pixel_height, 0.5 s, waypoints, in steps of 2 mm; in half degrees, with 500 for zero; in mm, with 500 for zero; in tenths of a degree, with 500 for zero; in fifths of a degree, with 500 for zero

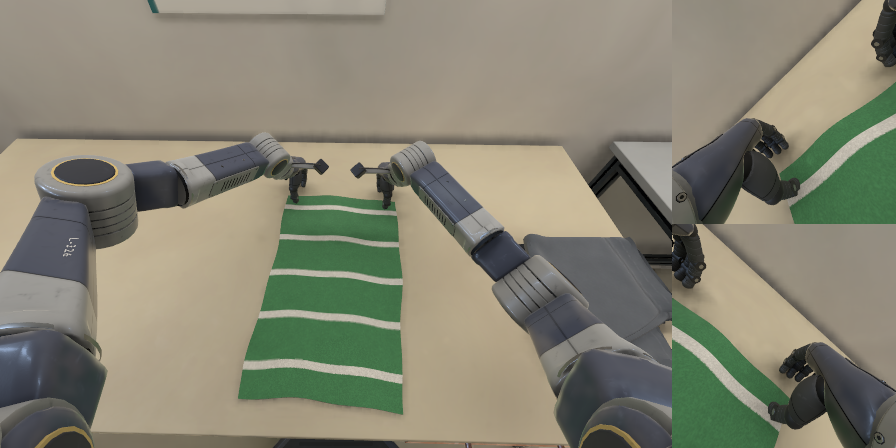R 127 607 564, 0 100 -2, -5 2 100, 46, tips 15 17 124, 21 77 125, 4 77 125, -12 78 122, -28 80 109. L -102 607 585, 0 100 -2, -16 -2 -99, 46, tips 15 -17 124, 21 -77 125, 4 -77 125, -13 -78 122, -28 -80 109. Base. Head 0 52. Camera 1438, 0 79 61, 100 0 0

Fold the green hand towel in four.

R382200406500500500499t500500500i500500500m500500500 L298194407500500500501t500501500i500500500m500500500l500500500 E500500
